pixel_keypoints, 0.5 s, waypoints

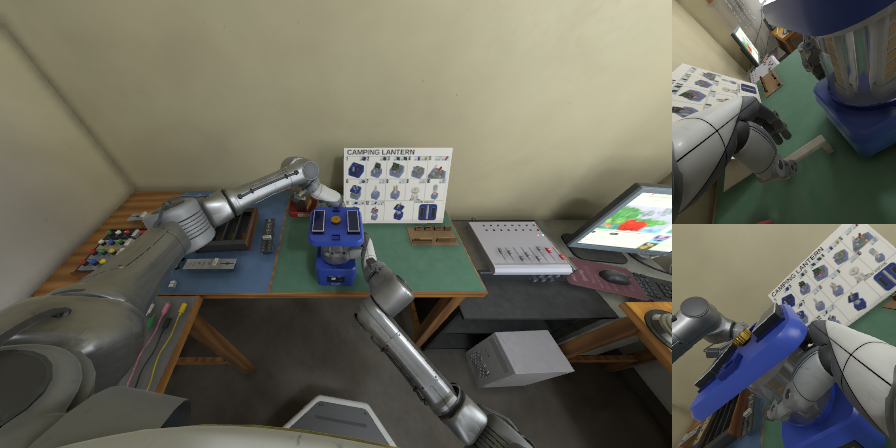R 0 48 674, -87 -15 47, 45 -64 62, 88, tips 10 -2 134, 25 102 136, 6 103 135, -11 103 131. L -19 -15 831, 0 69 72, -100 -1 0, 34, tips 14 -26 134, 25 -75 135, 7 -76 135, -11 -43 71. Base. Head 8 46. Camera 684, 0 -69 -72

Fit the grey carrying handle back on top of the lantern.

R537535500492539507506507494t501525501i499489502m499493500r500496501 L494463524489498521500499522t500499500i500501500r500500500 B500500500
